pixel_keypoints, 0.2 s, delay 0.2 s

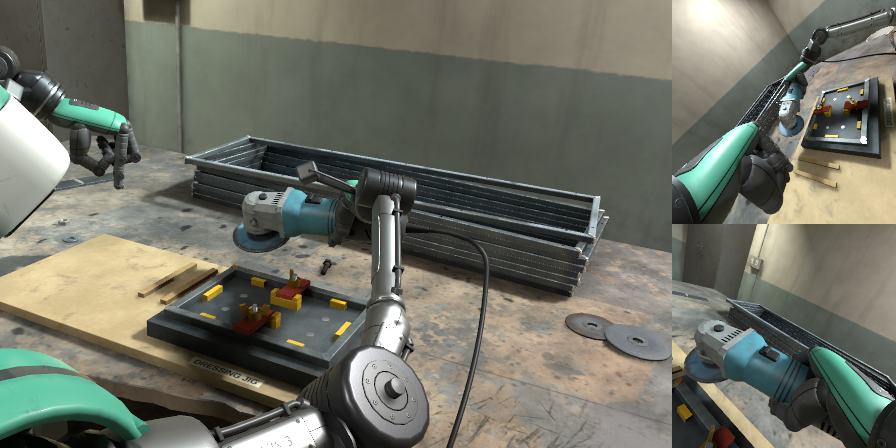R 3 15 1013, -30 67 67, 12 -68 73, 21, tips 20 28 122, 20 70 123, 4 58 122, -12 64 120, -27 69 109. L -326 -64 951, 16 90 41, -93 27 -23, 0, tips 21 -44 80, 18 -45 124, 6 -44 74, -10 -40 66, -23 -38 60. Base. Camera 500, 7 -93 -35

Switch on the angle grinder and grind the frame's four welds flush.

R527427495499516501501498490t500535484i500481495m500500500r500500500l500498500 L257318497276436498289431498t500500500i499498500m500500500r500500500l500500500 B500500500
